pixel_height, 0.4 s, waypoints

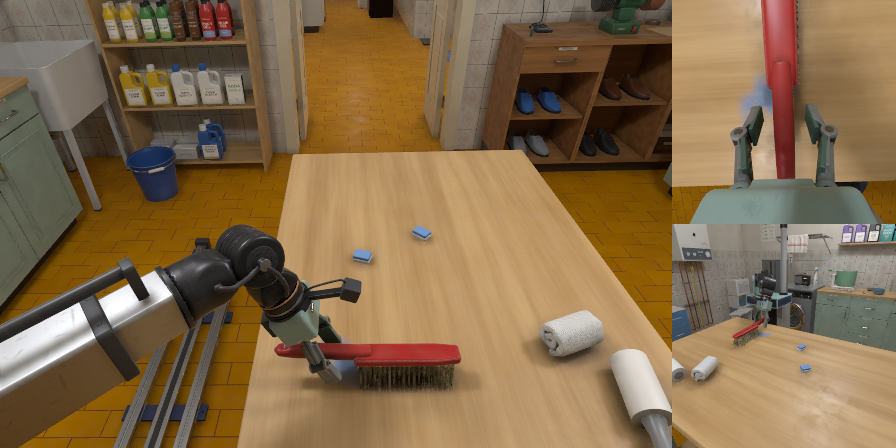R -22 561 417, 43 90 -1, -2 0 -100, 55. Base. Camera 611, -2 59 80, 100 3 0

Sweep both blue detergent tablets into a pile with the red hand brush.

R333359041500500500499
